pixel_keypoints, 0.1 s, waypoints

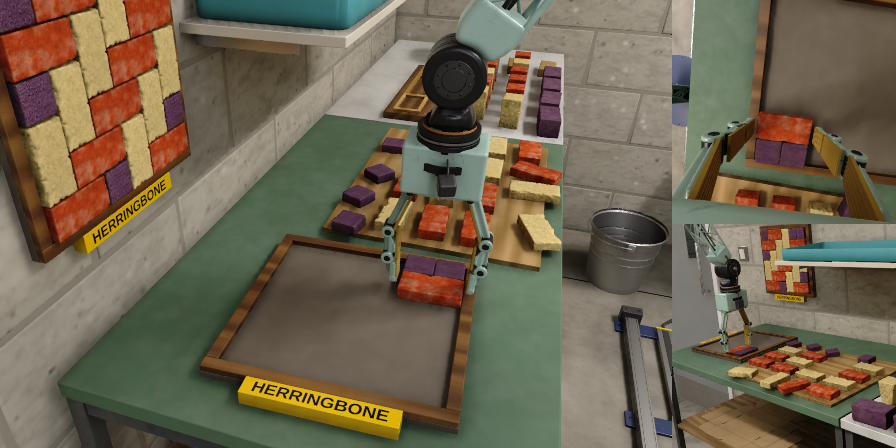R 159 81 959, -1 85 52, -96 -15 23, 113. Base. Camera 622, 1 -85 -52

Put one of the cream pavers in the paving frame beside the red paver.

R604444496640550495555530496 B500500500
